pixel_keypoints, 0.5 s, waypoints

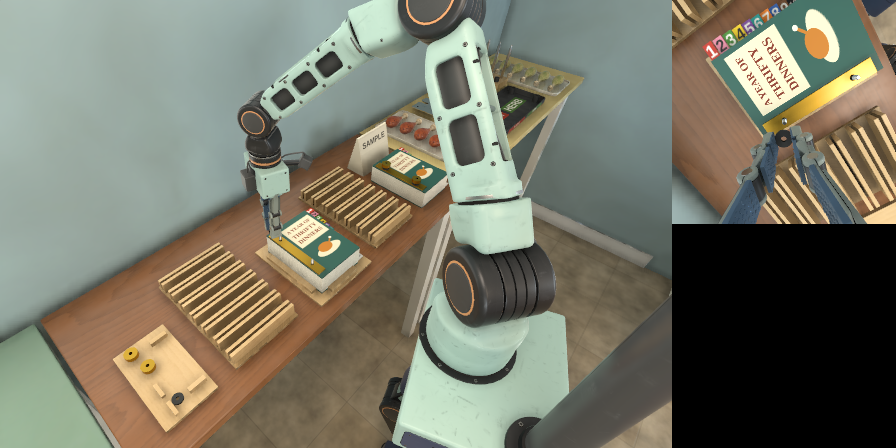R -146 4 900, -3 73 69, 50 61 -62, 19. Base. Camera 744, 2 -72 -69

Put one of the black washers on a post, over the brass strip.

R438451519442505512445514525 B500500500
